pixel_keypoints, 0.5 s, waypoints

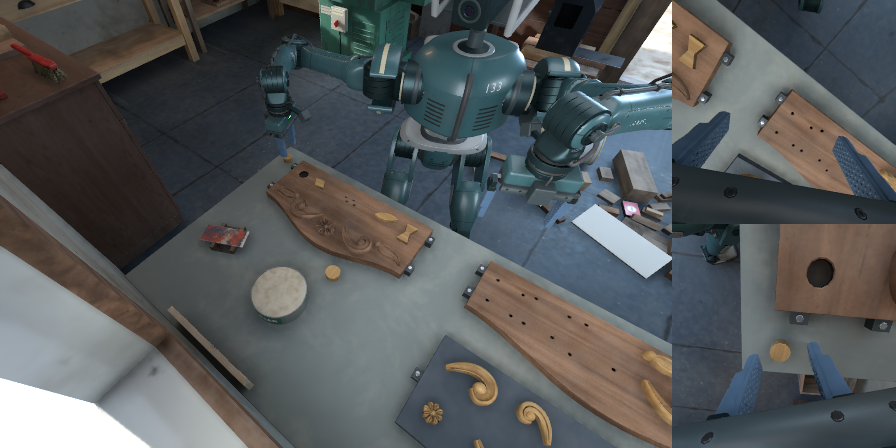R -143 -231 974, 5 60 80, -34 76 -56, 49. L 341 -18 623, 3 61 79, 97 17 -17, 110. Base. Camera 697, -3 -61 -79

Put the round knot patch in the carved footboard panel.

R442331517453373516444394517 L707416500 B500500500
